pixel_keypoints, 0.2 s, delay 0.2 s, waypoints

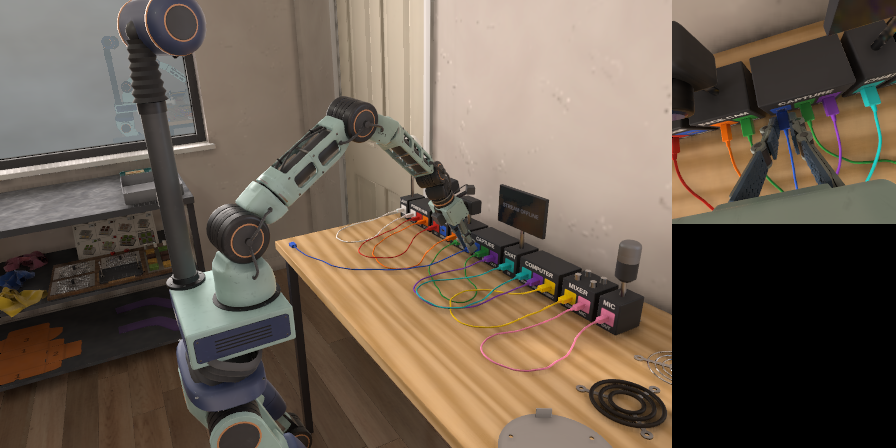R 402 62 1507, 50 71 49, 41 30 -86, 18. Base. Camera 685, -6 -93 -36

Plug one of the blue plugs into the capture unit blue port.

R619487504632527499636530509 B500500500
